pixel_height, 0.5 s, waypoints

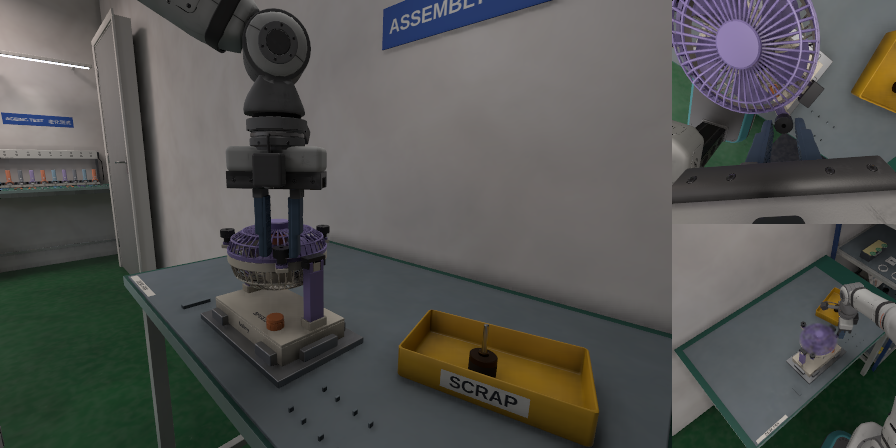R -69 108 400, 0 100 -1, 99 0 -11, 26. Base. Camera 275, 0 19 98, 100 -1 0

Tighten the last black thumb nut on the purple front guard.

R284245167501369501484
